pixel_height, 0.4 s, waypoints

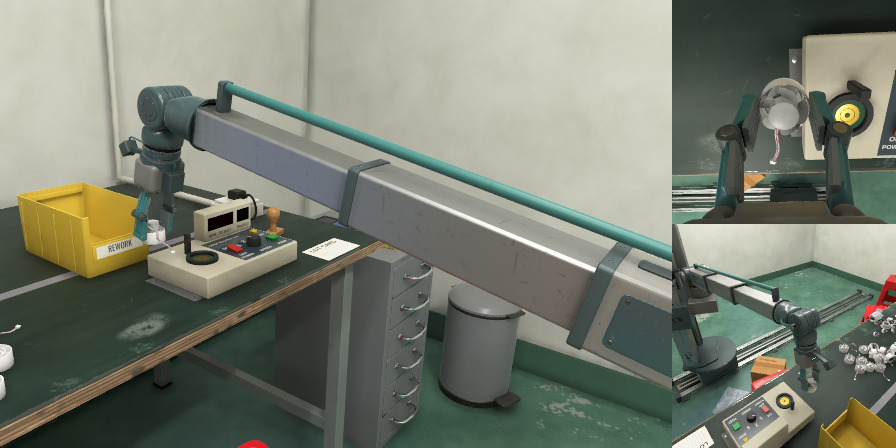R -316 351 994, -18 97 13, 57 0 82, 42. Base. Camera 473, 1 31 95, 100 -5 0

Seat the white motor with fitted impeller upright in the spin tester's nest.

R200222121500500500495 B500500500
